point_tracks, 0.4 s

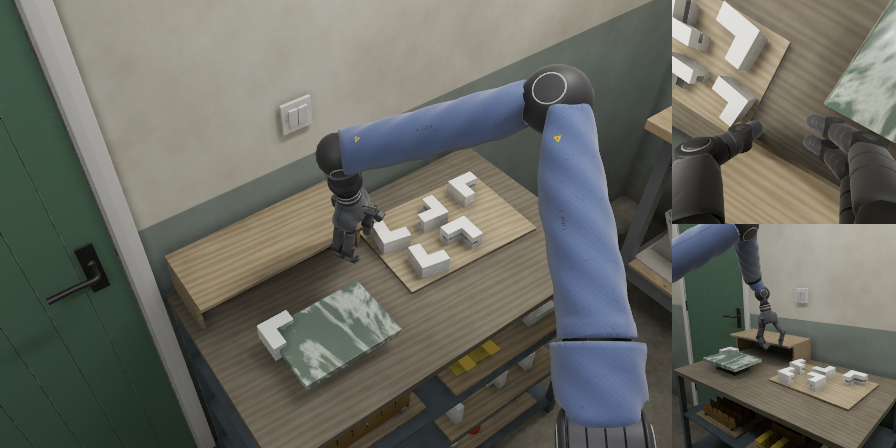R 56 42 1601, 16 58 80, -52 74 -43, 55, tips 0 -40 176, 15 38 178, -15 38 178. Base. Camera 1305, -4 -71 -71
0: (351.1, 210.9, 1.505)
1: (365.4, 228.6, 1.618)
2: (349.9, 251.6, 1.585)
3: (0.000, -0.040, 0.176)
4: (0.015, 0.038, 0.178)
5: (-0.015, 0.038, 0.178)
base: (0.000, 0.000, 0.000)

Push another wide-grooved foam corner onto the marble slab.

0: (376.3, 192.8, 1.562)
1: (386.2, 209.8, 1.678)
2: (374.9, 233.0, 1.642)
3: (0.000, -0.039, 0.176)
5: (-0.015, 0.039, 0.178)
